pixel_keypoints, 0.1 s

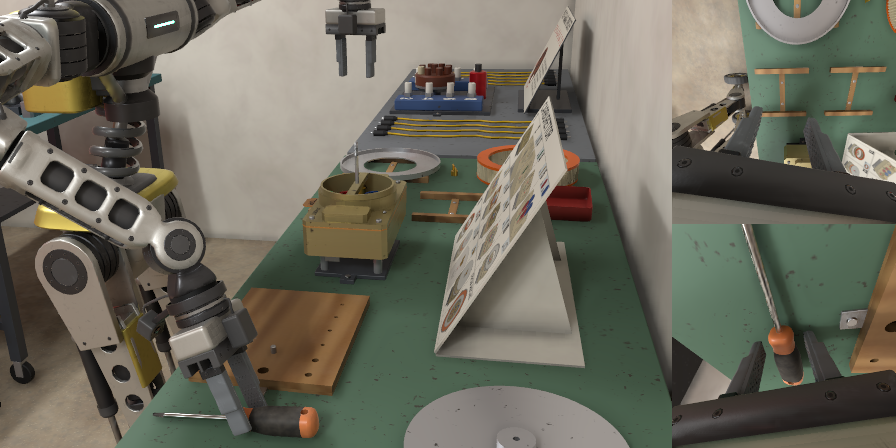R -101 216 866, 39 92 8, 23 -19 95, 46. L 41 -310 1525, 3 93 36, 89 14 -44, 50. Base. Camera 529, -4 -93 -36

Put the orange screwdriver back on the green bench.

R368619496401779493421741501 L517200526536291526502287525 B500500500
